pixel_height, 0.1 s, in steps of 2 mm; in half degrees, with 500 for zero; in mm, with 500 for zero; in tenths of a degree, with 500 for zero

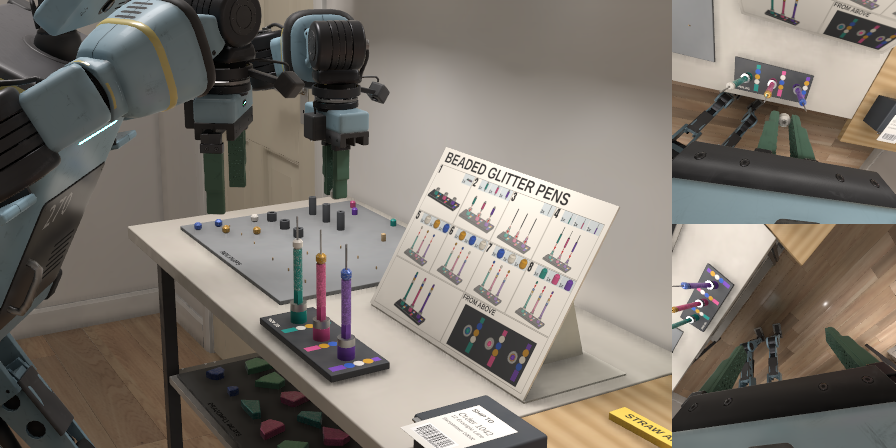R -132 321 1177, 0 100 0, -11 0 -99, 110. L -1 388 1430, -1 100 -1, 48 0 -88, 16. Base. Camera 1454, 0 30 96, 100 0 0

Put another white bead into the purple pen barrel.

R226189567500500500500 L341199529500500499497
